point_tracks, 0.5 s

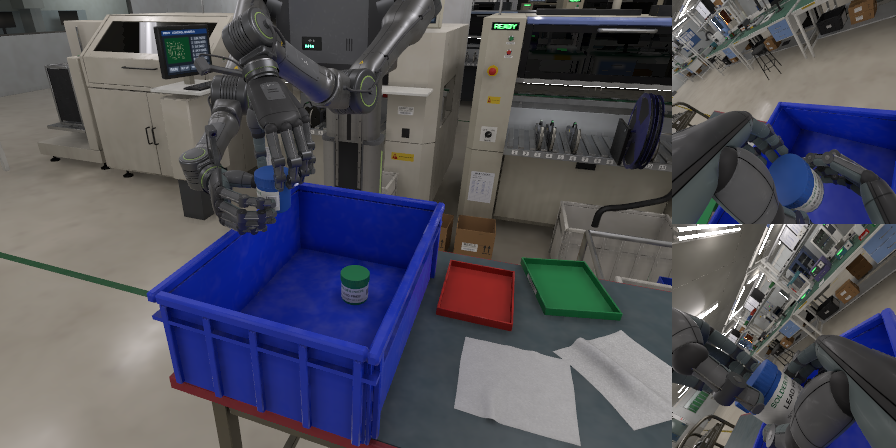R -116 -50 828, 97 16 -18, -23 48 -85, 54, tips 18 21 148, 24 92 149, 4 92 149, -15 85 145, -33 87 130. L -116 -95 803, -2 87 50, -51 -43 74, 76, tips 18 -9 148, 25 -103 149, 5 -102 150, -15 -103 144, -33 -111 128. Camera 1402, 0 -89 -45
0: (214.8, 187.5, 0.850)
1: (280.0, 188.4, 0.859)
2: (266.1, 205.1, 0.797)
3: (0.018, 0.021, 0.148)
4: (0.024, 0.092, 0.149)
5: (0.004, 0.092, 0.149)
6: (-0.015, 0.085, 0.145)
7: (-0.033, 0.087, 0.130)
10: (267.7, 105.2, 0.743)
11: (261.3, 162.2, 0.838)
12: (282.6, 180.4, 0.767)
13: (0.018, -0.009, 0.148)
14: (0.025, -0.103, 0.149)
15: (0.005, -0.102, 0.150)
16: (-0.015, -0.103, 0.144)
17: (-0.033, -0.111, 0.128)

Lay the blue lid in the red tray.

0: (214.8, 186.9, 0.849)
1: (278.8, 189.5, 0.853)
2: (267.7, 202.8, 0.803)
3: (0.023, 0.060, 0.137)
4: (0.024, 0.067, 0.144)
5: (0.006, 0.077, 0.145)
10: (268.6, 104.9, 0.746)
11: (286.1, 162.0, 0.843)
12: (257.4, 179.9, 0.767)
14: (0.025, -0.102, 0.149)
16: (-0.015, -0.102, 0.144)
17: (-0.033, -0.106, 0.130)
